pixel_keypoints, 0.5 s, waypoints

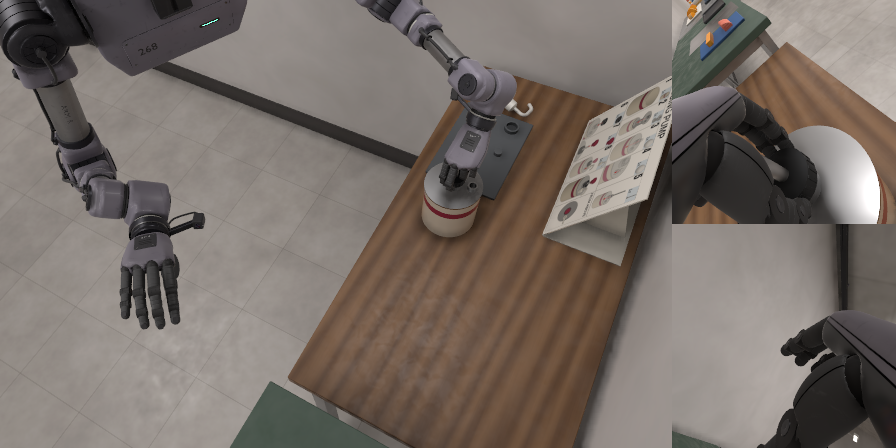R -252 140 847, 20 98 -7, 19 -11 -97, 96, tips 15 -12 123, 26 105 124, 5 106 125, -16 106 122, -40 102 103. L 278 -116 1301, 8 53 85, 56 -72 40, 42, tips 15 -18 124, 23 -75 125, 5 -76 125, -12 -43 56, -28 -40 51. Base. Camera 1240, -7 -52 -85

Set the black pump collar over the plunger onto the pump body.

R320520499339632500330639500 L622375501627423492606428511t500481496i499509499m500509498r500501500l500500500 B500500500
